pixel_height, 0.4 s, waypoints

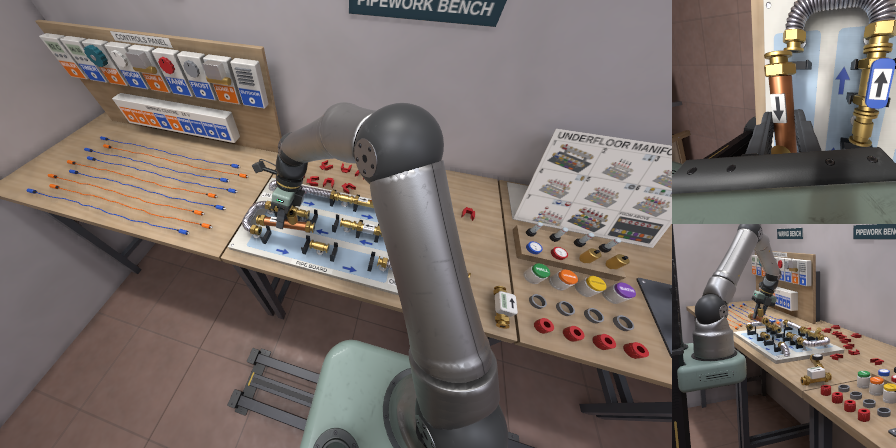R -156 587 441, -26 93 -26, 17 31 94, 25. Base. Camera 708, 0 81 59, 100 0 0

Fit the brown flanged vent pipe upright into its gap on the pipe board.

R277223117500512501475 B500500500
